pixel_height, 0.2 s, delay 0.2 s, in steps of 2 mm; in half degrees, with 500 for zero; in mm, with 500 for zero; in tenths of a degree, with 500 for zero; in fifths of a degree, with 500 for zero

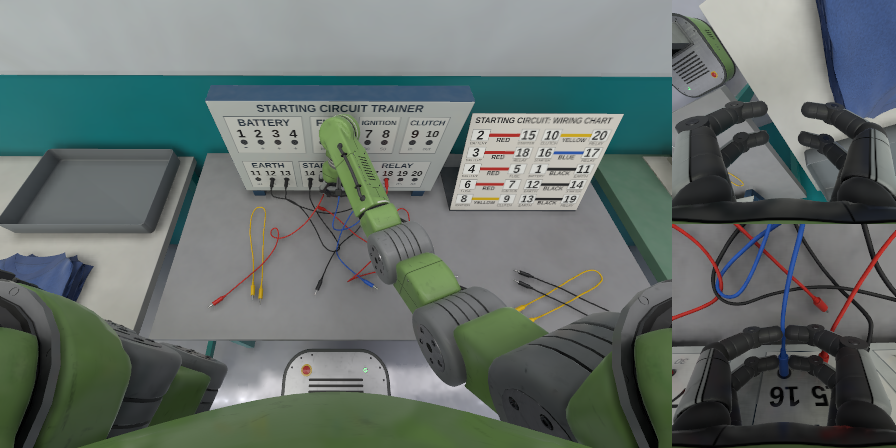R 10 693 517, 0 100 10, -100 0 0, 0, tips 18 -8 132, 18 8 132, -18 12 130, -18 -14 131. L -641 618 145, 4 100 6, -90 1 45, 33, tips 19 24 131, 18 -24 131, -18 -24 131, -18 24 131. Base. Head 0 60. Camera 1594, 0 87 50, 100 0 0

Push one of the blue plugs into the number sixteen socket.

R338190450500500500499t500518485i500472476m500474481r500527481 L044305488500500500499t500500500i500500500m500500500r500500500 B500500500
